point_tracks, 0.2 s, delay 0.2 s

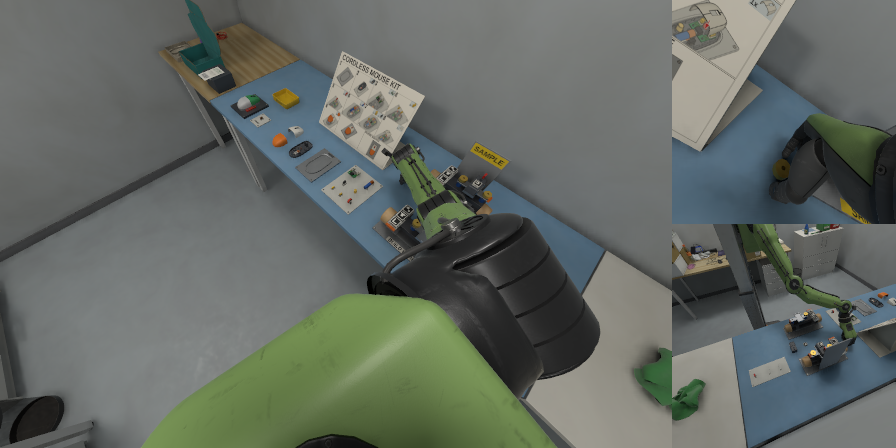R 293 -188 924, 0 48 88, 77 -56 31, 25, tips 15 19 124, 15 75 125, 6 43 75, -10 40 66. Base. Camera 737, 0 -48 -88
0: (415.0, 156.0, 0.819)
1: (402.2, 180.3, 0.917)
2: (409.6, 174.8, 0.931)
3: (0.015, 0.019, 0.124)
4: (0.015, 0.075, 0.125)
5: (0.006, 0.043, 0.075)
6: (-0.010, 0.040, 0.066)
base: (0.000, 0.000, 0.000)

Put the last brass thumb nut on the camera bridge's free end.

0: (415.0, 156.0, 0.819)
1: (404.3, 178.8, 0.922)
2: (407.6, 176.4, 0.928)
3: (0.015, 0.029, 0.124)
4: (0.015, 0.063, 0.125)
